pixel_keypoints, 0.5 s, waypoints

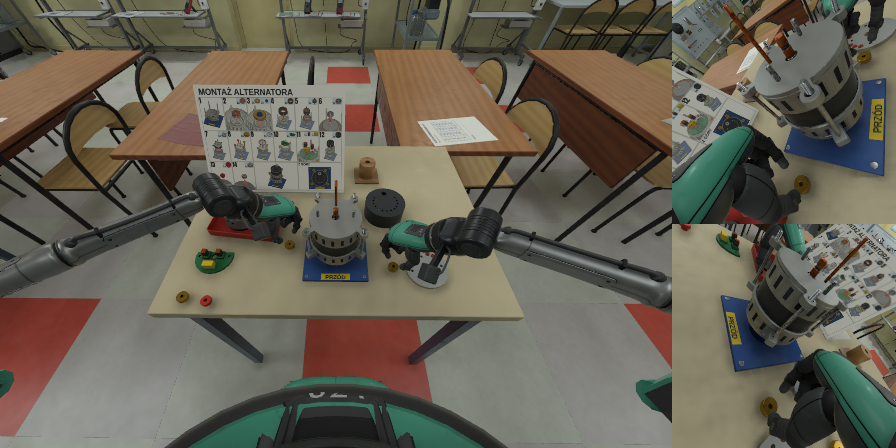R 141 85 573, 0 62 78, -70 -56 44, 15, tips 16 25 123, 16 68 124, 6 43 72, -10 41 65, -21 39 58. L -122 25 603, 0 63 78, -72 54 -44, 16, tips 15 -24 124, 16 -68 125, 6 -43 73, -10 -40 65, -22 -40 59. Base. Head 0 48. Camera 1365, 0 -63 -78

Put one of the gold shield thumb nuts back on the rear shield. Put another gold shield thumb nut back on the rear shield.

R570506500565561497551544503t499495501i499506501m500500502r500500502l500500502 L443470520445526515458512520t500503501i499496500m500500501r500500501l500500501 B500500500
